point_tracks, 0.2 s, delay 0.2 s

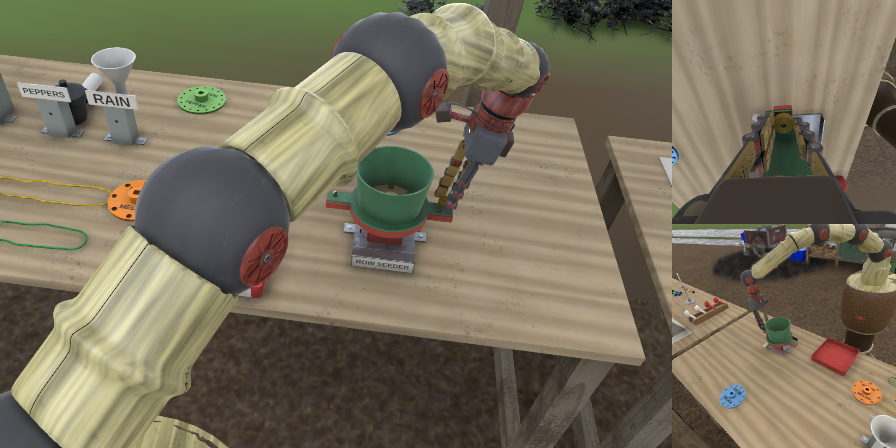R 210 -49 1072, -25 67 70, -14 69 -71, 30. Camera 829, 5 -71 -71
0: (476.0, 147.3, 0.988)
1: (448.5, 188.1, 1.090)
2: (448.6, 205.7, 1.054)

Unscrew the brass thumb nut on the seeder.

0: (471.3, 141.2, 1.002)
1: (437.1, 187.3, 1.091)
2: (459.2, 205.8, 1.057)
